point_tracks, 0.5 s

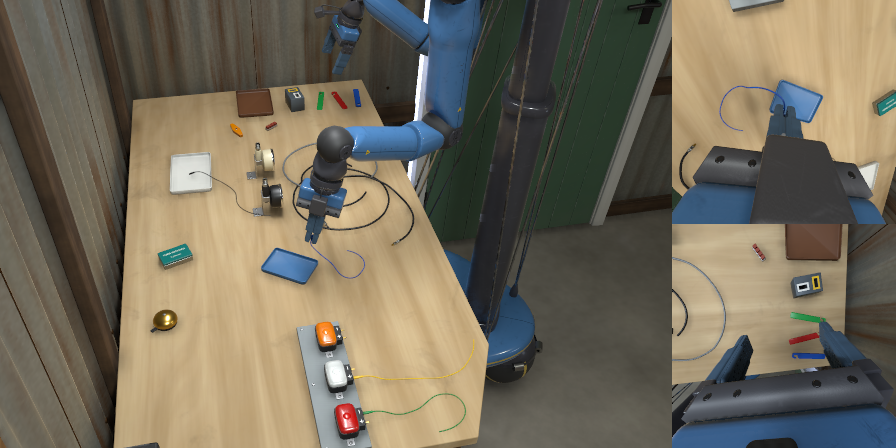R -10 -480 1912, -35 67 66, -30 -75 60, 94. L -52 25 1438, -22 83 51, -96 -28 4, 4. Base. Camera 1081, 1 -76 -65
0: (346.3, 22.6, 1.833)
1: (337.5, 70.2, 1.878)
2: (325.9, 46.9, 1.946)
10: (323.1, 187.4, 1.377)
11: (306.1, 232.9, 1.438)
12: (316.7, 236.0, 1.438)
base: (0.000, 0.000, 0.000)

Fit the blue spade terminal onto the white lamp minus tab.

0: (346.2, 22.6, 1.833)
1: (337.4, 70.2, 1.878)
2: (325.8, 46.9, 1.946)
10: (336.6, 222.2, 1.299)
11: (320.6, 270.5, 1.358)
12: (329.2, 269.1, 1.368)
